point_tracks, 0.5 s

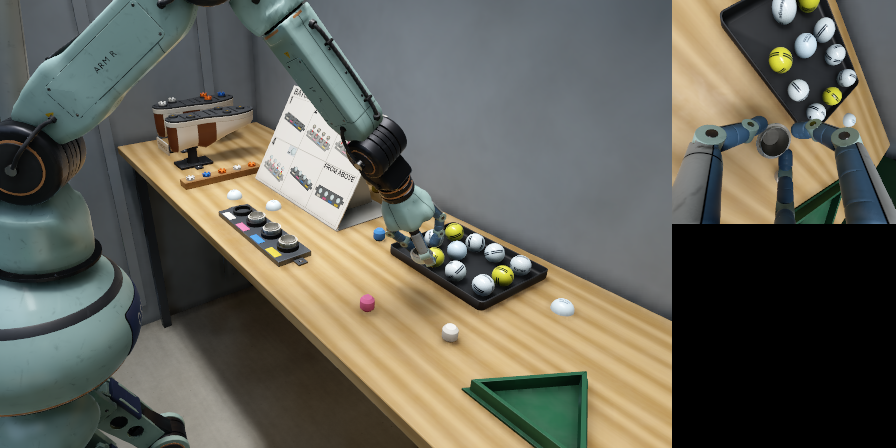R 170 45 956, 42 66 62, 81 4 -59, 35, tips 0 -30 146, 15 9 143, -24 16 146. Base. Camera 585, 0 -89 -46
0: (403.6, 203.0, 0.882)
1: (412.2, 245.8, 0.972)
2: (438.8, 247.7, 0.940)
3: (0.000, -0.030, 0.146)
4: (0.015, 0.009, 0.143)
5: (-0.024, 0.016, 0.146)
base: (0.000, 0.000, 0.000)

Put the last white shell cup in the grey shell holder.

0: (354.7, 184.7, 0.940)
1: (364.0, 224.8, 1.034)
2: (382.8, 223.6, 1.018)
3: (0.000, -0.022, 0.144)
5: (-0.017, 0.005, 0.142)
